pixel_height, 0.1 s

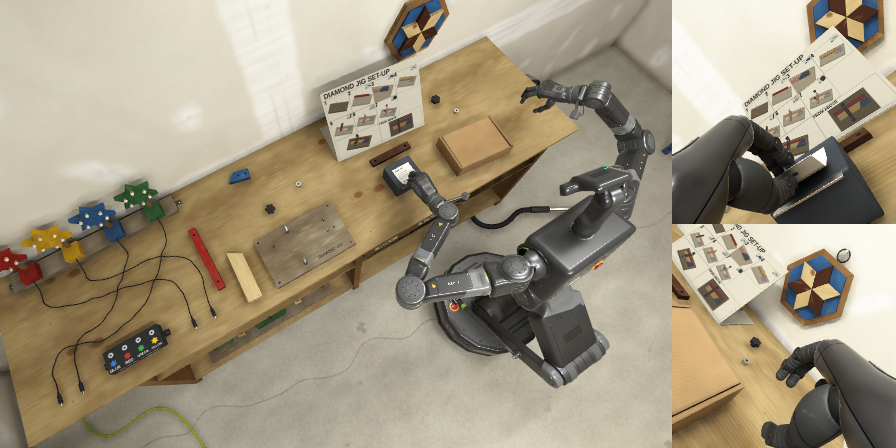R 716 1212 972, -28 94 20, -78 -34 52, 48, tips 15 16 125, 24 78 125, 7 78 126, -10 40 66, -21 39 59. L 264 1300 700, -32 77 55, 39 64 -66, 0, tips 15 -40 123, 24 -52 125, 6 -53 124, -9 -41 57, -21 -40 52. Base. Camera 1409, -2 93 37, 100 3 0

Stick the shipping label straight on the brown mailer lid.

R527105192499493496499t500500500i500500500m500500500l499500499 L414172147503500501500t501494498i498507497m500502499r499499498l500500500
